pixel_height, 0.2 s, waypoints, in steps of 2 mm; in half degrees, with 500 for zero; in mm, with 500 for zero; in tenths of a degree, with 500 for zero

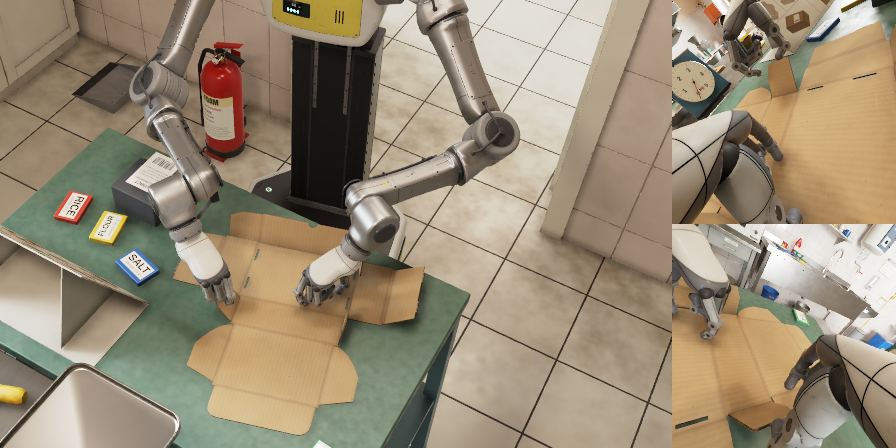R -167 1479 1088, 13 99 -3, 53 -10 -84, 23, tips 15 23 122, 17 77 123, 6 47 80, -11 43 72. L 41 1529 1124, 0 100 -1, 88 0 47, 40, tips 13 -12 127, 16 -88 129, 6 -47 80, -11 -43 71. Base. Camera 2362, 4 75 66, 100 -5 0

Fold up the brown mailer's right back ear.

R231296439500500500497t501503499i500500500m500501500r500500500 L320300406501501501485t502490502i501497501m500500500r500500500 B500500500
